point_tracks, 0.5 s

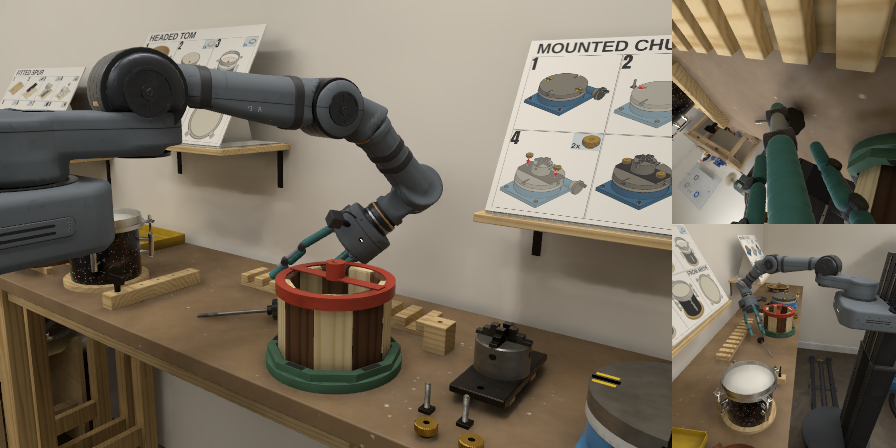R -85 120 1075, -77 62 16, 63 76 15, 64. Base. Camera 414, 1 -98 -22
0: (339.3, 248.4, 1.056)
1: (274.9, 270.9, 1.069)
2: (304.0, 304.3, 1.081)
base: (0.000, 0.000, 0.000)

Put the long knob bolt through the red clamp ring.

0: (328.6, 257.3, 1.059)
1: (264.5, 279.7, 1.072)
2: (293.7, 312.9, 1.084)
